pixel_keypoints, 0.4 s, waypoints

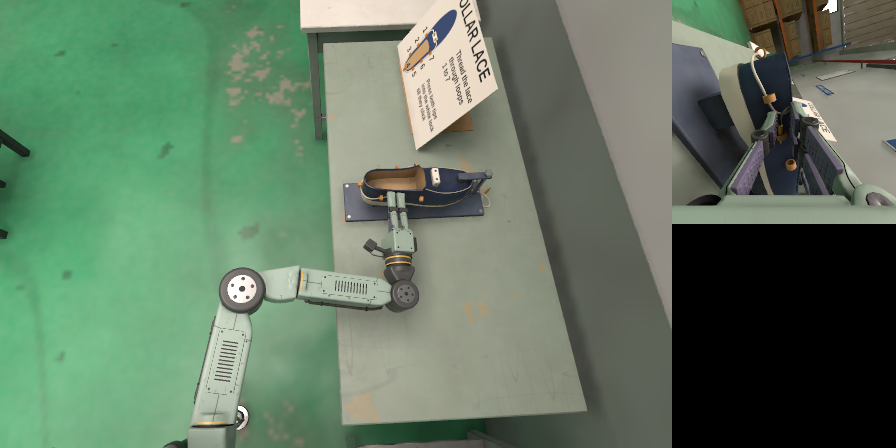R 149 -59 986, -1 -93 36, 27 -35 -90, 15. Base. Camera 1024, 0 -36 -93

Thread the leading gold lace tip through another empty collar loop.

R564531502555470504565460501 B500500500
